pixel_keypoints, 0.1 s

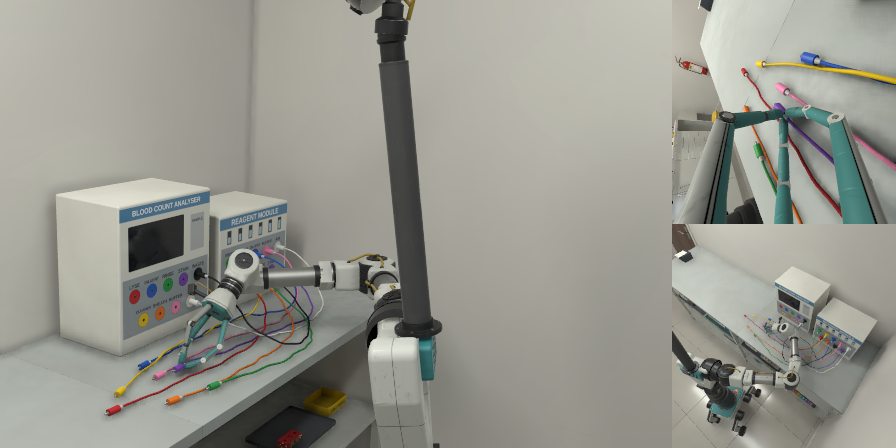R -358 326 1712, -41 74 -53, 25 65 71, 5, tips 0 -8 198, 8 4 199, -8 4 199. Base. Camera 1660, 6 -97 -23

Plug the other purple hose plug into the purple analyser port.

R376631500349688502352694499t500508498i489494495m511494495
